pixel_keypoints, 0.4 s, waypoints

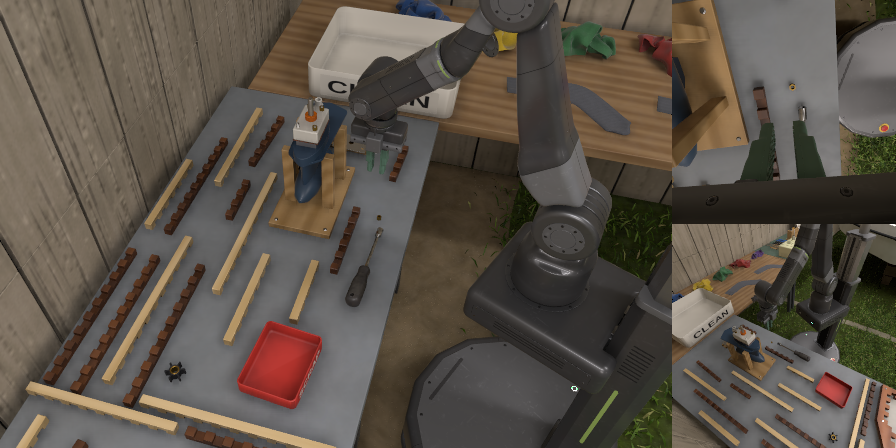R 89 -127 1388, 0 67 74, 95 25 -22, 16. Base. Camera 1115, 0 -67 -74

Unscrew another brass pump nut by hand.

R501270442495339449509348444
